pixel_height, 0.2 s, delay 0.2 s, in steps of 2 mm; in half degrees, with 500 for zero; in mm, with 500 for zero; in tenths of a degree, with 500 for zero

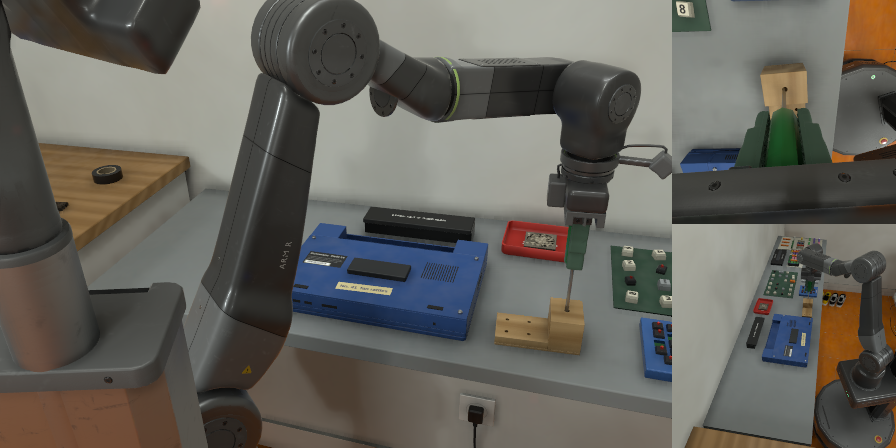R 305 469 753, 0 100 0, -27 0 -96, 24. Base. Camera 1438, -3 47 88, 100 5 0

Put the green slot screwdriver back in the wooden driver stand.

R570277465500500500476 B500500500
